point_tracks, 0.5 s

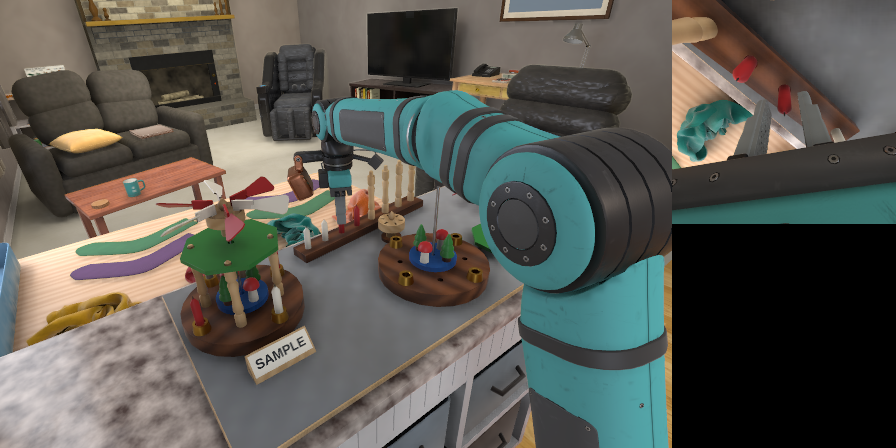R 11 -21 894, 5 87 48, 7 48 -88, 30. Camera 1350, -5 -88 -48
0: (337.2, 165.8, 0.836)
1: (338.9, 209.3, 0.916)
2: (340.7, 219.0, 0.872)

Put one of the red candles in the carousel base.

0: (337.5, 170.3, 0.841)
1: (339.6, 215.4, 0.910)
2: (340.6, 220.7, 0.887)
